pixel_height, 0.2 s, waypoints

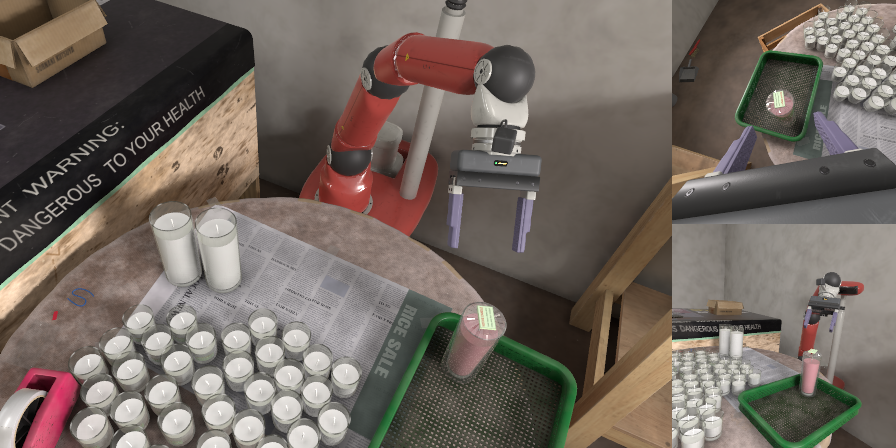R 247 528 460, -2 75 -66, -100 0 3, 81. Camera 754, 5 74 67, 100 -7 0

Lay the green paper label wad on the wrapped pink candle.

R484232231500500500499
